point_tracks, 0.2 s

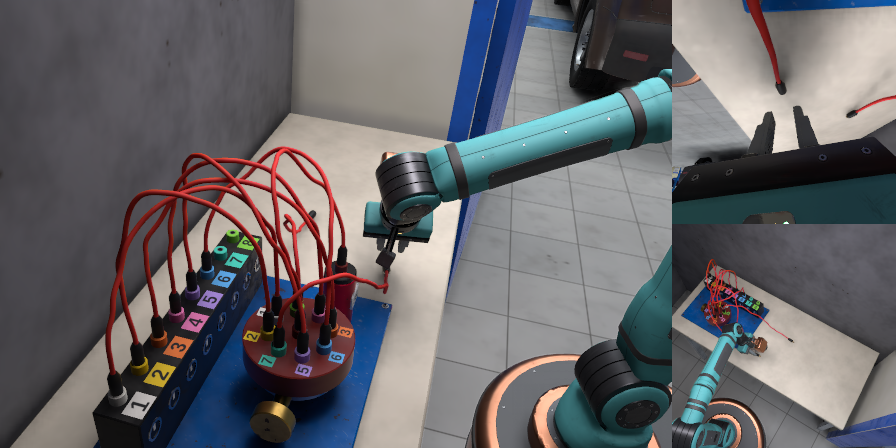R 100 37 1081, -3 41 91, -100 -10 1, 27. Base. Camera 704, 7 -82 -56
0: (398.4, 215.2, 0.971)
1: (403.0, 244.6, 1.080)
2: (377.4, 242.1, 1.081)
base: (0.000, 0.000, 0.000)

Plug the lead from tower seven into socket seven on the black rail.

0: (397.3, 218.1, 0.980)
1: (401.8, 246.9, 1.089)
2: (376.4, 244.4, 1.089)
